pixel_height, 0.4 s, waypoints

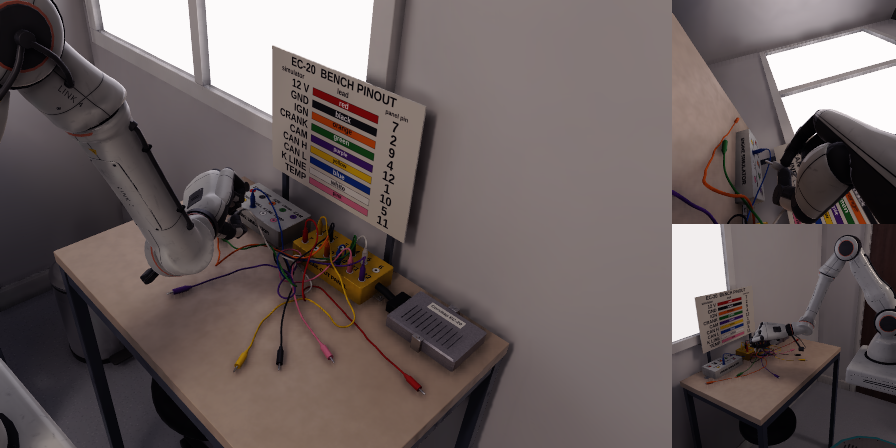R -161 647 950, 46 64 62, -40 -47 79, 0, tips 23 54 154, 26 79 157, 9 64 88, -14 61 79, -31 60 72. Base. Camera 778, 4 57 82, 100 -6 0

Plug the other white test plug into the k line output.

R244197142491529459500t507525485i505477484m500500500r500501499l501500500 B500499500
